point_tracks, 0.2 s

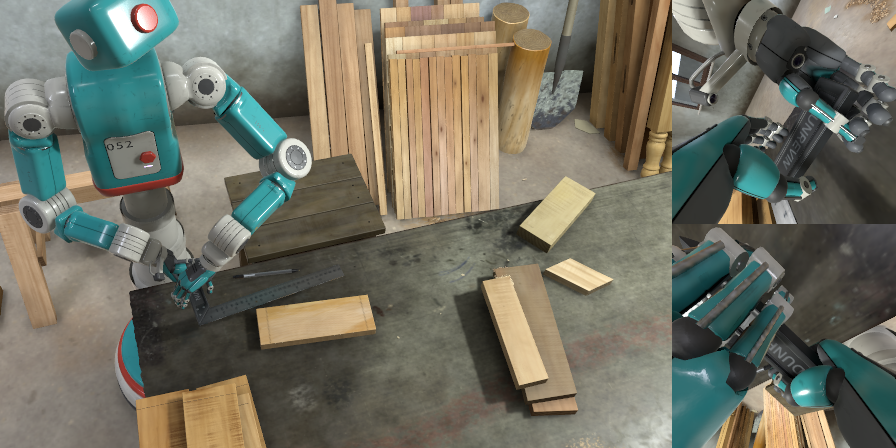R -266 94 1368, 95 1 31, -24 64 73, 0, tips 10 33 78, 14 33 82, 3 25 77, -7 27 78, -18 30 72. L -274 137 1330, -2 72 70, 92 -26 29, 47, tips 10 -3 82, 14 -59 83, 3 -59 83, -8 -60 80, -18 -61 71. Camera 1213, 5 -63 -78
0: (139.4, 271.3, 1.331)
1: (202.4, 267.3, 1.361)
2: (201.4, 273.2, 1.376)
3: (0.010, 0.033, 0.078)
4: (0.014, 0.033, 0.082)
5: (0.003, 0.025, 0.077)
6: (-0.007, 0.027, 0.078)
7: (-0.018, 0.030, 0.072)
10: (185.9, 251.3, 1.246)
11: (210.7, 288.8, 1.340)
12: (177.0, 298.8, 1.320)
13: (0.010, -0.003, 0.082)
14: (0.014, -0.059, 0.083)
15: (0.003, -0.059, 0.083)
16: (-0.008, -0.060, 0.080)
17: (-0.018, -0.061, 0.071)

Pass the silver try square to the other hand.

0: (139.4, 271.2, 1.331)
1: (202.4, 267.3, 1.361)
2: (201.4, 273.2, 1.375)
3: (0.017, 0.060, 0.056)
4: (0.010, 0.003, 0.057)
5: (0.003, 0.023, 0.075)
6: (-0.006, 0.025, 0.077)
10: (185.9, 251.2, 1.246)
11: (207.0, 289.9, 1.337)
12: (180.9, 297.6, 1.322)
13: (0.010, -0.016, 0.082)
14: (0.014, -0.046, 0.083)
15: (0.003, -0.047, 0.083)
16: (-0.008, -0.049, 0.080)
17: (-0.018, -0.049, 0.072)
